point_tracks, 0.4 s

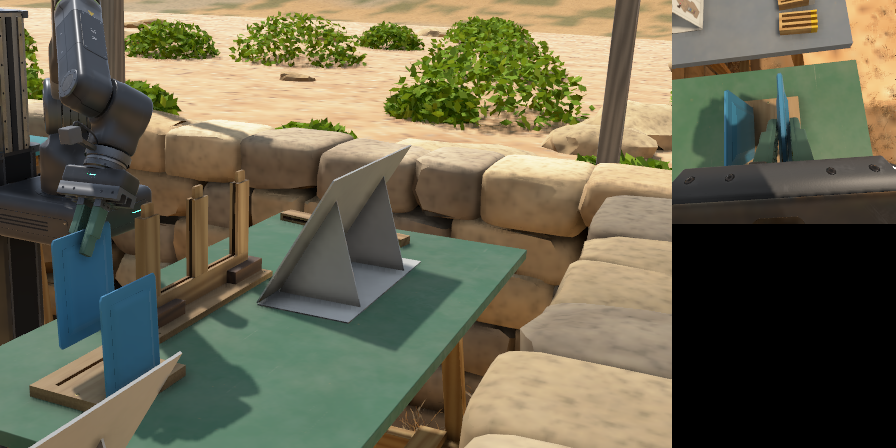R -380 34 1319, -22 94 -26, -92 -10 39, 13. Base. Camera 615, 4 -96 -27
0: (102.6, 171.2, 1.350)
1: (88.8, 247.1, 1.313)
2: (70.8, 244.6, 1.326)
base: (0.000, 0.000, 0.000)

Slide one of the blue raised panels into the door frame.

0: (140.3, 119.4, 1.400)
1: (122.9, 190.6, 1.366)
2: (112.3, 189.2, 1.374)
